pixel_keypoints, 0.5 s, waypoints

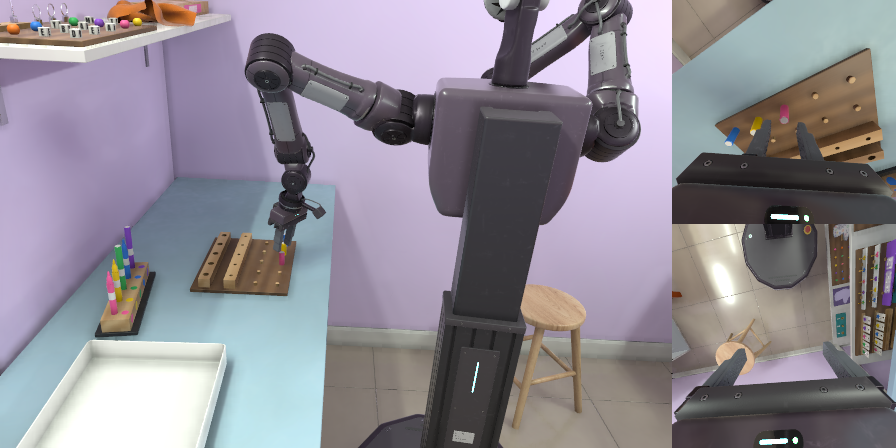R 396 -130 1499, -5 91 41, -99 -10 11, 110. L -148 54 1437, -22 83 51, -55 32 -77, 36. Base. Camera 730, 5 -91 -42

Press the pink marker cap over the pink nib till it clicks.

R642371500 L454480504441538507451530501 B500500500
